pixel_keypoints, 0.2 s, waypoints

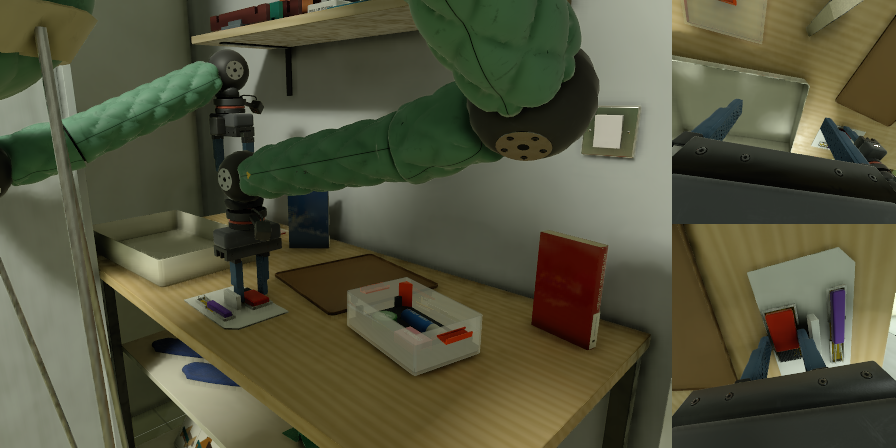R -154 121 884, 1 97 25, -76 17 -63, 38. L -228 -124 1093, 1 97 25, 68 18 -71, 110. Camera 1097, -1 -97 -25

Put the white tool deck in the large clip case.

R410490494427581495400593495 L395334500414420500383412500
